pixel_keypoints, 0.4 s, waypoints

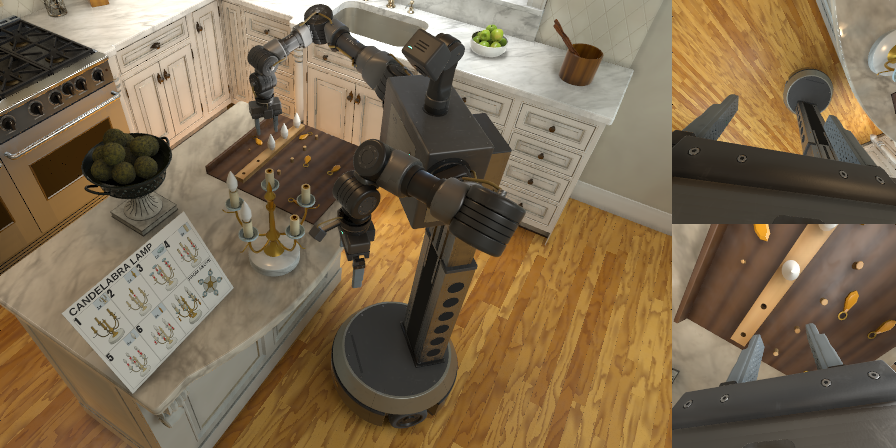R -258 -354 1930, -3 69 72, 94 -23 26, 55. L 32 85 1161, -4 69 73, -21 -71 67, 110. Base. Camera 1341, 4 -69 -73

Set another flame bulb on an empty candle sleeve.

R432318545426361541442353545 L516501500 B500500500
